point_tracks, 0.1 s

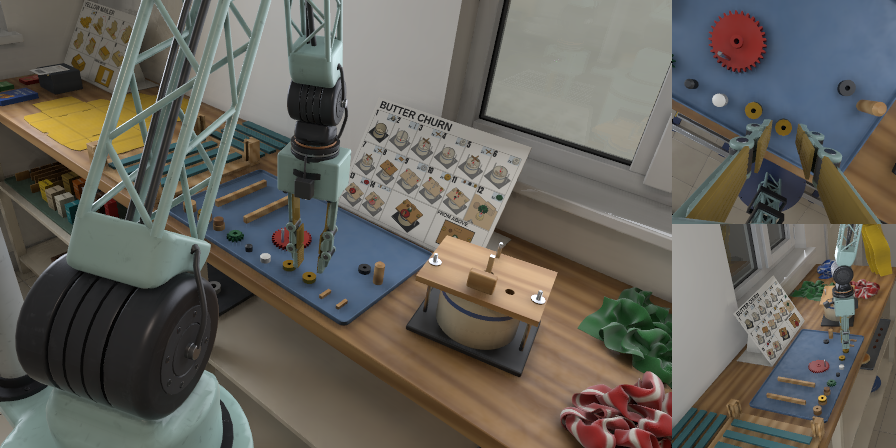R -53 68 1109, -6 85 53, 95 22 -24, 40. Base. Camera 716, 7 -85 -53
0: (311.7, 206.0, 1.046)
1: (296.1, 252.6, 1.116)
2: (323.2, 259.3, 1.102)
base: (0.000, 0.000, 0.000)

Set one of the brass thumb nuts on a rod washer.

0: (311.6, 210.4, 1.051)
1: (296.0, 256.5, 1.122)
2: (323.0, 263.2, 1.107)
